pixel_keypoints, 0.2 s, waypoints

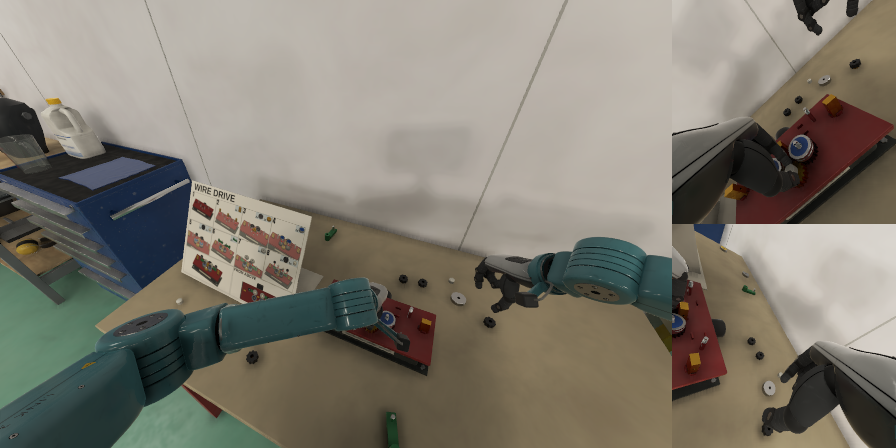R 328 153 517, 0 79 61, -11 -61 79, 27, tips 15 18 124, 15 76 125, 7 43 74. L 84 221 552, 2 80 60, -40 56 -72, 4, tips 15 -34 125, 15 -60 126, 6 -45 63. Base. Camera 601, 0 -79 -61

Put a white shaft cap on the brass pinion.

R674545500657620495642589505t500499500i500500500m500500500 L539592500534646505537637496t500499500i500500501m500500500
